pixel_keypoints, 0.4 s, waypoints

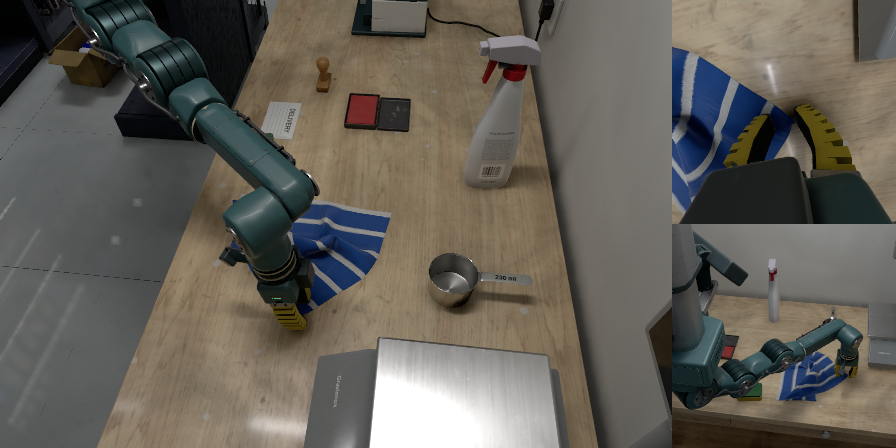R -60 144 835, 19 62 76, -10 78 -62, 30. Base. Camera 747, -4 -63 -78

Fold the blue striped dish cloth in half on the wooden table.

R444563512465611503462636517 B500500500
